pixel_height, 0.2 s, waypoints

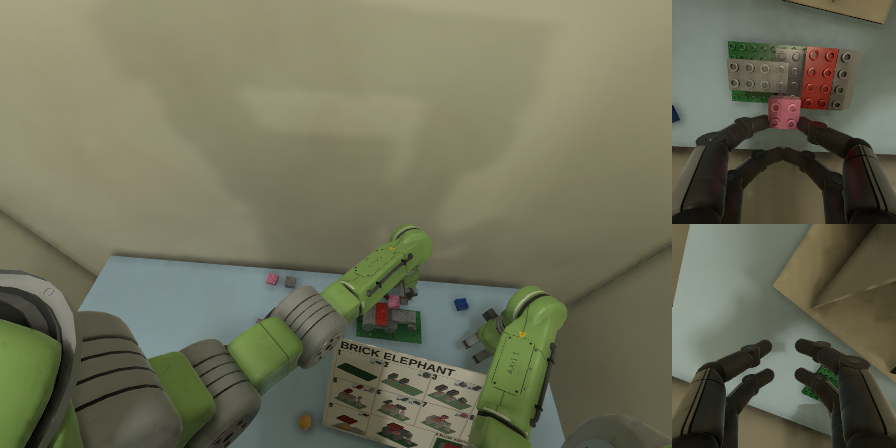R 364 801 193, 0 100 0, -91 0 -41, 24, tips 18 -20 146, 18 20 146, -18 20 146, -18 -19 146. L 166 828 353, 0 100 -1, -100 1 7, 25, tips 18 19 145, 18 -22 146, -18 -6 141, -18 5 140. Base. Camera 930, 0 81 58, 100 0 0

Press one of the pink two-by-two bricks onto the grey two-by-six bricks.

R481346129500500500501t500500500i500500500m500500500r500501500 L392292093500500500485t501474488i501538480m500519489r500482490 B500500500
